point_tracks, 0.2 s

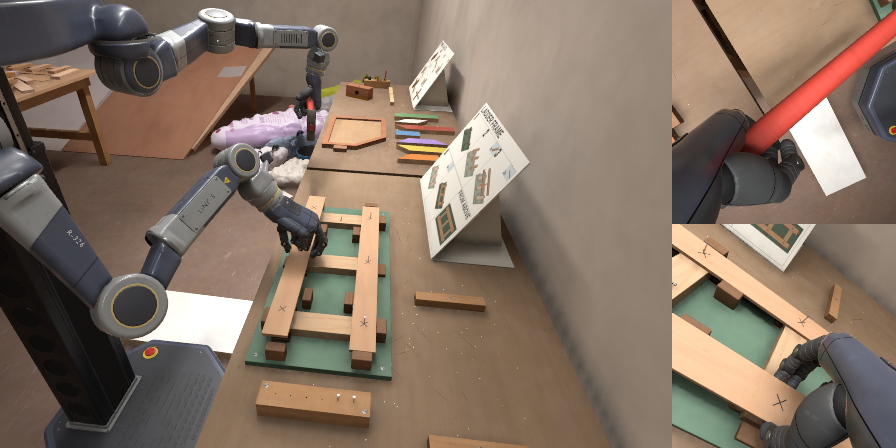R -75 54 854, -2 80 61, 99 8 -7, 40, tips 15 18 124, 23 73 126, 6 73 125, -10 42 56, -22 41 51. L -136 -344 1216, -81 53 23, -58 -72 -39, 0, tips 35 -65 102, 20 -42 64, 6 -40 64, -10 -37 60, -22 -34 57. Base. Camera 573, 3 -84 -55
0: (298.8, 202.1, 0.781)
1: (287.1, 246.3, 0.856)
2: (314.2, 248.7, 0.852)
3: (0.015, 0.018, 0.124)
4: (0.023, 0.073, 0.126)
5: (0.006, 0.073, 0.125)
6: (-0.010, 0.042, 0.056)
7: (-0.022, 0.041, 0.051)
10: (322.3, 89.2, 1.188)
11: (289.3, 110.1, 1.212)
12: (293.3, 115.4, 1.220)
13: (0.035, -0.065, 0.102)
14: (0.020, -0.042, 0.064)
15: (0.006, -0.040, 0.064)
16: (-0.010, -0.037, 0.060)
17: (-0.022, -0.034, 0.057)
base: (0.000, 0.000, 0.000)

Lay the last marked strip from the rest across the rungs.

0: (299.0, 203.6, 0.783)
1: (290.5, 247.9, 0.858)
2: (311.1, 249.7, 0.854)
3: (0.016, 0.033, 0.122)
4: (0.023, 0.066, 0.124)
5: (0.006, 0.067, 0.123)
7: (-0.021, 0.041, 0.051)
10: (322.2, 88.6, 1.188)
11: (289.3, 109.9, 1.212)
12: (293.3, 115.1, 1.219)
13: (0.034, -0.066, 0.101)
14: (0.021, -0.044, 0.061)
15: (0.006, -0.040, 0.062)
16: (-0.011, -0.044, 0.053)
17: (-0.023, -0.041, 0.047)
